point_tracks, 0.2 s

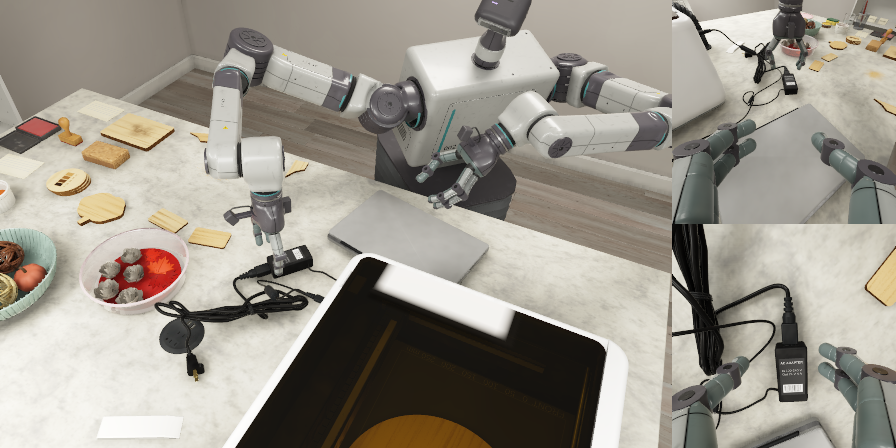R -134 59 1073, -3 74 67, -40 -63 67, 76, tips 0 -47 146, 12 46 147, -12 46 147. L 193 -74 1061, -78 57 26, -25 -66 71, 60, tips 0 39 145, 12 -38 146, -12 -38 147. Camera 1748, 0 -73 -68
0: (266.6, 207.5, 0.992)
1: (277.6, 267.4, 1.041)
2: (263.1, 236.7, 1.105)
3: (0.000, -0.047, 0.146)
4: (0.012, 0.046, 0.147)
5: (-0.012, 0.046, 0.147)
10: (479.5, 151.5, 1.030)
11: (422.2, 175.3, 1.089)
12: (437.0, 199.3, 1.033)
13: (0.000, 0.039, 0.145)
14: (0.012, -0.038, 0.146)
15: (-0.012, -0.038, 0.147)

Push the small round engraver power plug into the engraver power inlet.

0: (284.9, 202.2, 0.976)
1: (295.5, 269.7, 1.012)
2: (280.2, 226.8, 1.101)
3: (0.000, -0.065, 0.146)
4: (0.012, 0.064, 0.147)
5: (-0.012, 0.064, 0.147)
10: (479.4, 151.7, 1.030)
11: (422.1, 175.5, 1.089)
12: (436.9, 199.6, 1.033)
13: (0.000, 0.039, 0.146)
14: (0.012, -0.039, 0.146)
15: (-0.012, -0.039, 0.147)
